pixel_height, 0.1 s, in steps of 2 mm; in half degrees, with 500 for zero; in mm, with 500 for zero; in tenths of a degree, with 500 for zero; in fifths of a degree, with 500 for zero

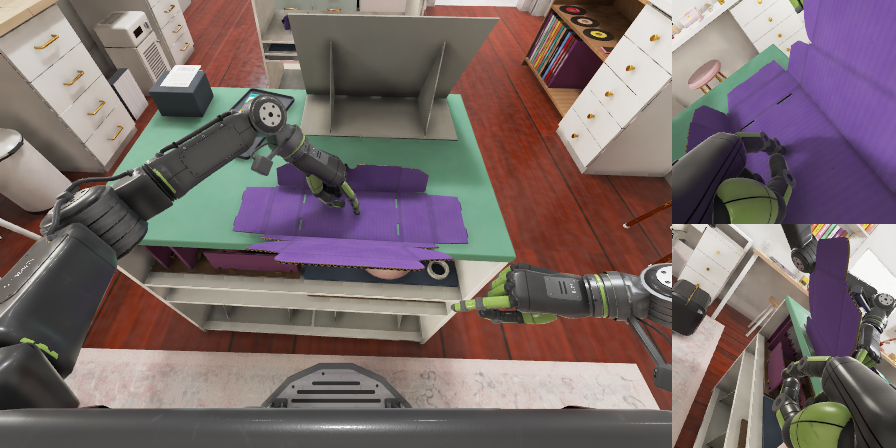R 259 493 161, -37 92 8, -90 -38 22, 0, tips 32 78 94, 29 110 121, 5 40 64, -10 38 59, -22 37 54. L -17 492 397, 3 99 -10, -99 4 10, 0, tips 33 -78 94, 29 -110 121, 6 -40 64, -9 -38 59, -21 -37 55. Base. Head 0 55. Camera 1228, 0 82 58, 100 0 0

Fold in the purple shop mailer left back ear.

R487311367500500500500t500500500i500500500m500500500r500500500l501500500 L326207363500500505500t501500500i498508503m500500500r500500500l500500500 B500500500
